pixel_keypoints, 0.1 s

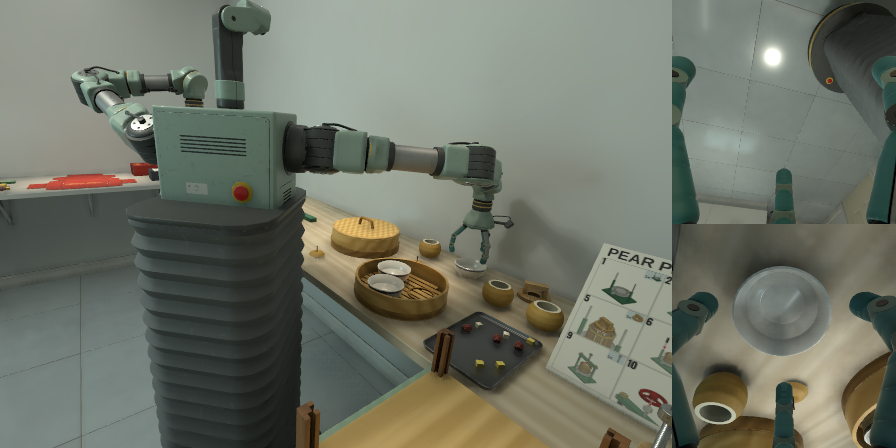R 464 95 1099, -6 95 31, -80 14 -58, 114, tips 0 -65 147, 56 33 147, -56 33 147. L -495 -253 1162, -5 95 30, 99 9 -12, 142, tips 0 82 147, 71 -41 147, -71 -41 147. Base. Camera 490, 5 -95 -30

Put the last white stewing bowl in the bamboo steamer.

R639504511644547513621560509t500500500i500500500m500500500 L360341500 B500500500
